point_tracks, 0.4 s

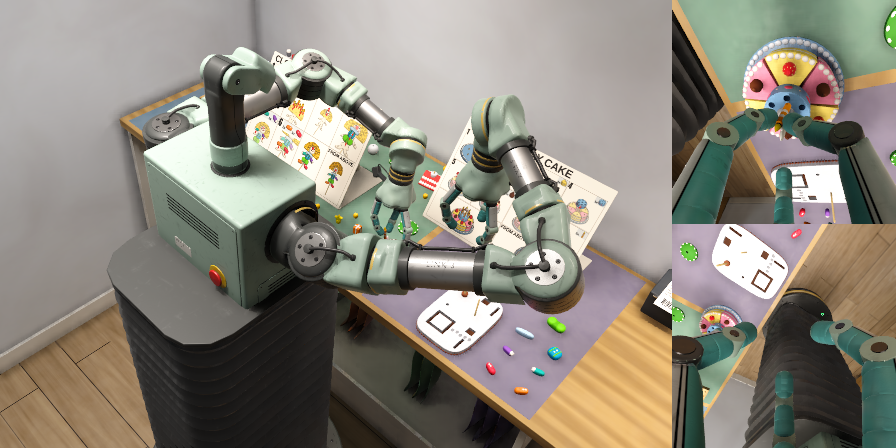R 257 2 1251, -4 73 69, -66 50 -56, 53, tips 0 -35 147, 30 17 147, -30 18 146. L 127 14 1631, -15 79 59, 49 -46 74, 42, tips 0 7 145, 11 -8 149, -56 -33 147. Base. Camera 2018, 4 -73 -68
0: (483.7, 174.9, 1.169)
1: (481.7, 214.7, 1.272)
2: (460.5, 234.1, 1.231)
3: (0.000, -0.035, 0.147)
4: (0.030, 0.017, 0.147)
5: (-0.030, 0.018, 0.146)
10: (396.6, 188.6, 1.560)
11: (392.0, 222.9, 1.654)
12: (381.1, 234.7, 1.608)
13: (0.000, 0.007, 0.145)
14: (0.011, -0.008, 0.149)
15: (-0.056, -0.033, 0.147)
base: (0.000, 0.000, 0.000)

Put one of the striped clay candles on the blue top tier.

0: (484.0, 175.1, 1.169)
1: (482.0, 215.0, 1.272)
2: (460.9, 234.2, 1.231)
10: (399.6, 193.5, 1.573)
11: (389.7, 229.1, 1.659)
12: (381.8, 237.3, 1.623)
13: (0.000, 0.005, 0.145)
14: (0.009, -0.005, 0.148)
15: (-0.056, -0.032, 0.147)
